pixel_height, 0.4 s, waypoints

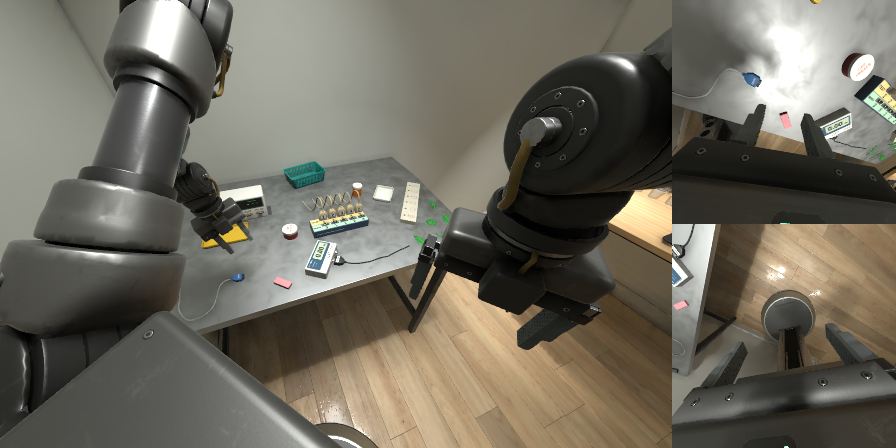R 156 252 132, 0 100 0, 87 0 -49, 110. L -271 452 437, 23 97 9, 76 -23 61, 50. Base. Camera 591, 0 66 75, 100 0 0

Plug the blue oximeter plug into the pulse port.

R467310338 L232251111532594499500 B500500500
